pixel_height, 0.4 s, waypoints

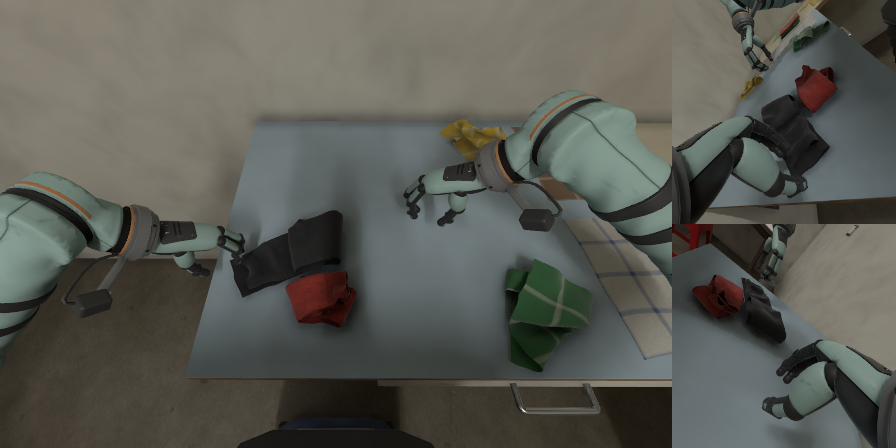R 150 357 267, 1 100 1, -91 0 42, 30, tips 12 18 105, 18 61 105, 3 61 105. L -180 388 197, 5 100 2, -88 5 -47, 37, tips 12 -14 105, 17 -64 105, 4 -64 106. Base. Head 0 38. Camera 567, 0 82 58, 100 0 0

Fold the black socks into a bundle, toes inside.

R428215210500500500499t500500500i500500500m500499500 L242265159500500500498t500499500i500500500m500501500 B500500500 E501500
